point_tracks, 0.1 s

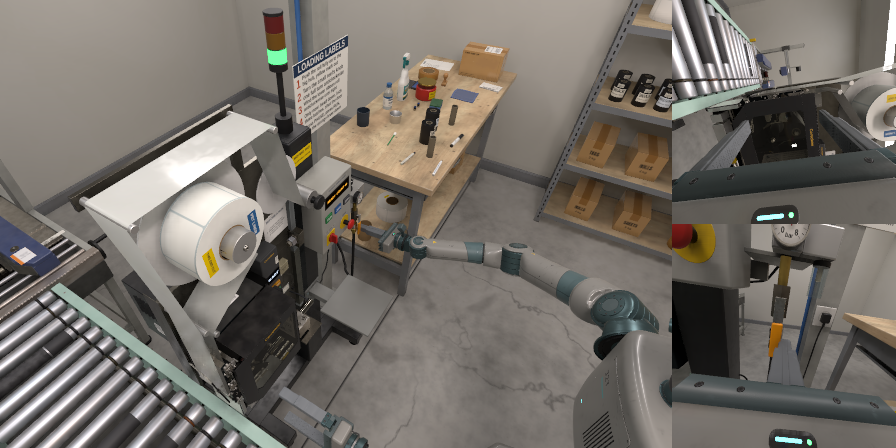R 103 14 1646, -81 -29 51, 57 -57 59, 0. L -116 440 969, -85 -36 39, 0 -73 -68, 128. Base. Camera 2043, 0 -73 -69
0: (385.8, 235.3, 1.586)
1: (358.8, 227.8, 1.640)
2: (361.4, 225.0, 1.652)
10: (328.9, 433.7, 0.923)
11: (284.4, 392.0, 0.919)
12: (289.6, 417.8, 1.020)
base: (0.000, 0.000, 0.000)

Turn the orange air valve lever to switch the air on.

0: (383.9, 238.0, 1.574)
1: (356.1, 231.2, 1.625)
2: (358.5, 228.3, 1.637)
10: (328.7, 434.5, 0.922)
11: (284.0, 392.8, 0.918)
12: (289.4, 418.3, 1.020)
base: (0.000, 0.000, 0.001)
